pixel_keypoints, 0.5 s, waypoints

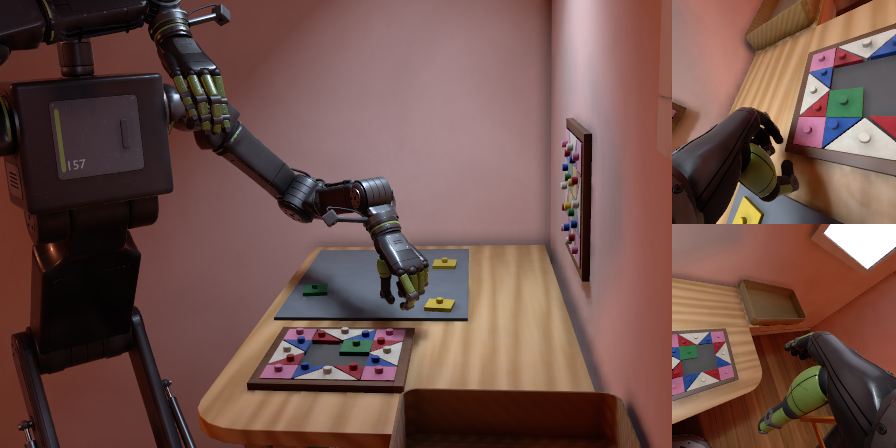R -205 -157 1226, 5 97 23, 56 16 -81, 96, tips 15 -12 123, 21 106 124, 4 106 125, -13 107 122, -28 104 102. L 115 155 1436, 5 97 23, -49 -18 86, 14, tips 18 -26 107, 17 -68 107, 6 -43 74, -10 -40 66, -21 -39 60. Base. Camera 1311, -6 -97 -23

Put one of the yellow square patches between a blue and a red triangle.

R362233500355347500386353500 L596516559592600560603609557t500501500i500500500m499500500r500500499l500500500 B500500500
